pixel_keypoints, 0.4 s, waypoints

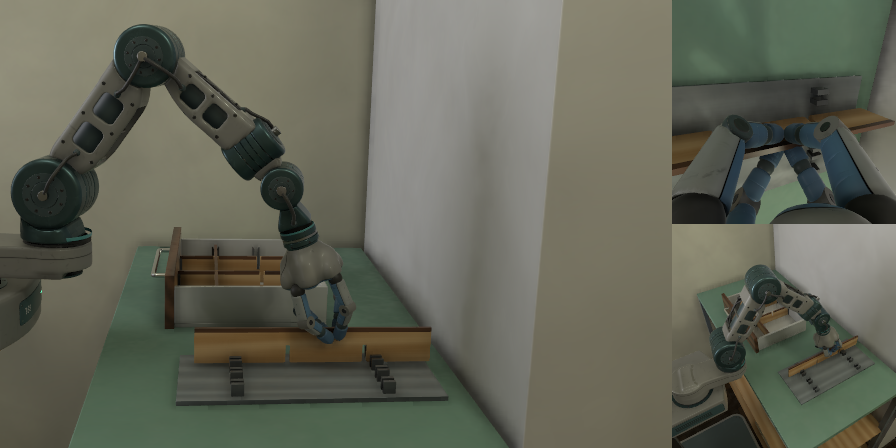R -7 179 1460, 30 92 23, 76 -9 -64, 7, tips 0 -13 155, 13 0 156, 0 13 156, -13 0 156. Base. Camera 534, 4 -98 -20

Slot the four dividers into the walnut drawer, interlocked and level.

R474498491492599490501597493t500517490i471500480m500471480r528500480 B500500500
